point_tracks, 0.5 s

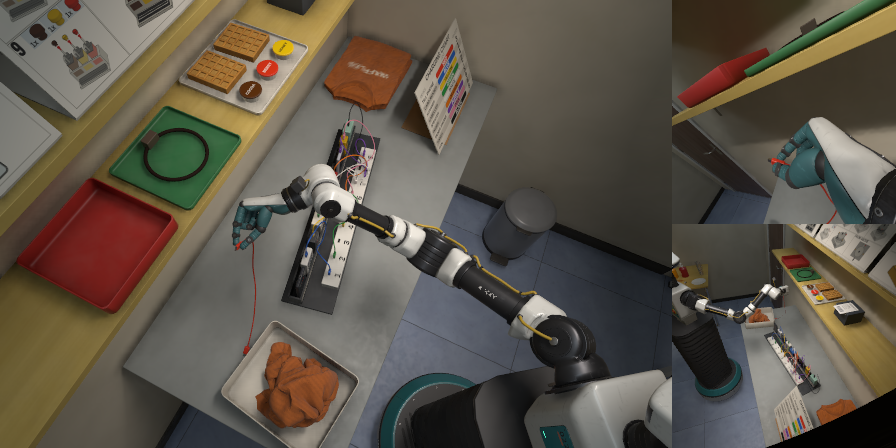R -212 39 958, -44 90 2, -88 -44 16, 0, tips 17 37 125, 16 55 126, 6 45 64, -10 43 57, -22 42 51. Base. Camera 1352, 2 -45 -89
0: (263.4, 192.2, 0.956)
1: (243.4, 242.6, 0.957)
2: (235.8, 238.5, 0.960)
3: (0.017, 0.037, 0.125)
4: (0.016, 0.055, 0.126)
5: (0.006, 0.045, 0.064)
6: (-0.010, 0.043, 0.057)
7: (-0.022, 0.042, 0.051)
base: (0.000, 0.000, 0.000)

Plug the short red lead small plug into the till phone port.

0: (264.6, 184.9, 0.920)
1: (244.0, 237.6, 0.912)
2: (235.9, 233.7, 0.915)
3: (0.017, 0.045, 0.122)
4: (0.017, 0.046, 0.123)
7: (-0.021, 0.042, 0.051)
base: (0.000, 0.000, -0.001)
